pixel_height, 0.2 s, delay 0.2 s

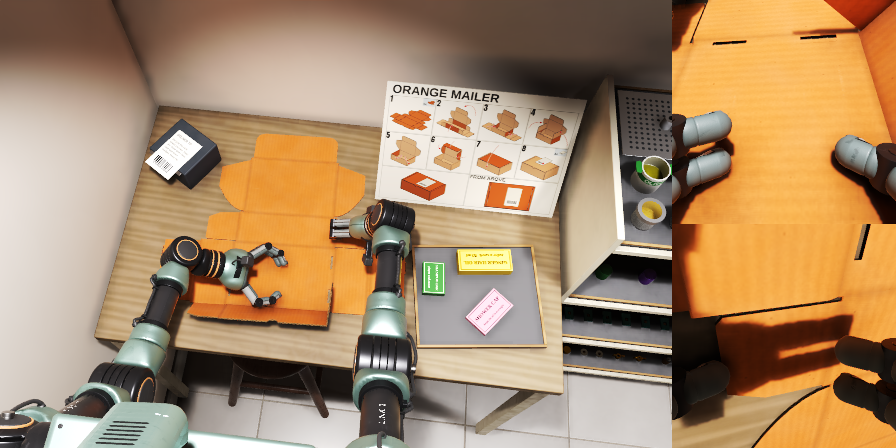R 33 1381 617, -32 91 27, -95 -32 -2, 56, tips 0 -38 133, 12 35 135, -12 35 135. L -130 1383 508, 84 54 -1, -9 13 -99, 56, tips 0 37 135, 12 -36 136, -12 -37 136. Base. Camera 1398, 0 91 42, 100 0 0

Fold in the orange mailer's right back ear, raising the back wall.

R348229034499500501487t500504501i500500500m500500500 L280280000502499502485t500492501i500500501m500506500 B500500500
